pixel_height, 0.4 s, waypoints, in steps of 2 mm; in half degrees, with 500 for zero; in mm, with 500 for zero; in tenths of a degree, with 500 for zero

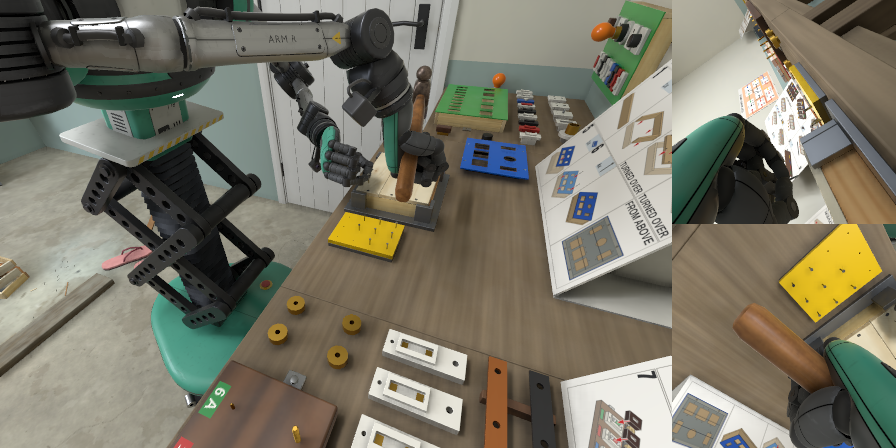R 166 236 408, 92 38 -14, -33 91 26, 0, tips 15 64 95, 21 42 64, 5 41 62, -10 37 61, -17 29 59. L 61 306 525, 87 14 -47, 48 0 88, 0, tips 18 -40 106, 19 -52 108, 7 -44 70, -10 -41 63, -21 -40 56. Base. Camera 1185, -1 62 78, 100 2 0

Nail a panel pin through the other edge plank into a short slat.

R453173475504499500500t506517474i500499499m501496501r500502493l502501500 L370180435500500500500t500499500i500501499m500500500r500500500l501500501 B500500500
